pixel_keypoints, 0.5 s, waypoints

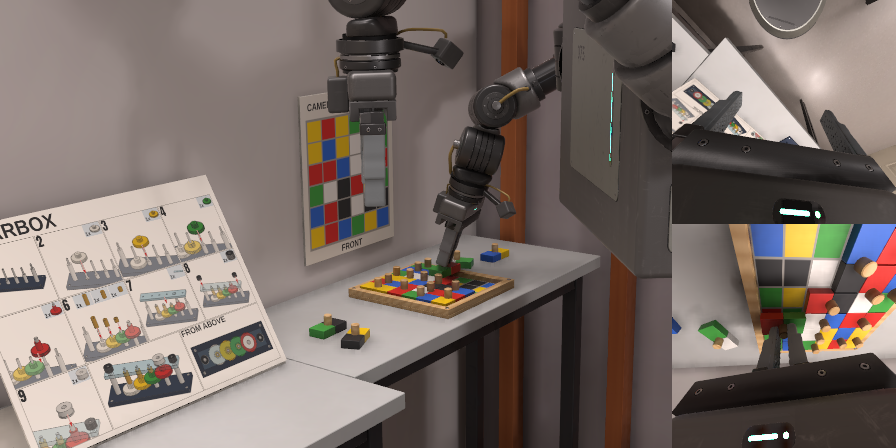R 197 60 1829, -25 90 35, -43 22 -87, 12. L 39 -44 1075, 3 97 23, 0 23 -97, 110. Base. Camera 539, -3 -97 -23

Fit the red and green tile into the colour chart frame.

R626468502611553506602563499 L533268500 B500500500
